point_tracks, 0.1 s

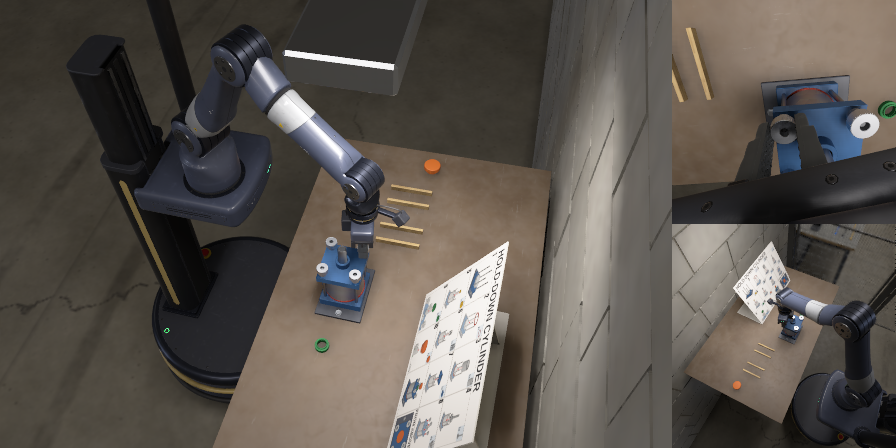R 61 52 1485, 4 62 79, -6 79 -62, 25. Base. Camera 1345, -5 -62 -78
0: (361.9, 212.5, 1.391)
1: (362.7, 238.3, 1.499)
2: (362.1, 254.5, 1.472)
base: (0.000, 0.000, 0.000)

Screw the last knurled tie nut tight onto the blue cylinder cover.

0: (361.9, 212.3, 1.391)
1: (362.8, 236.1, 1.503)
2: (362.1, 256.5, 1.468)
